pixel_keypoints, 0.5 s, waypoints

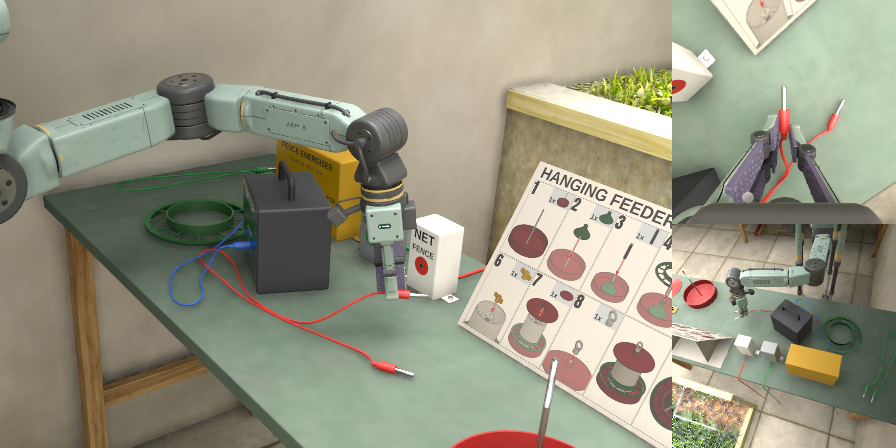R 86 97 1261, 11 91 39, -5 40 -92, 13. Base. Camera 1465, 5 -91 -40

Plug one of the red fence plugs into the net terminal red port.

R542468552544559551550567563 B500500500
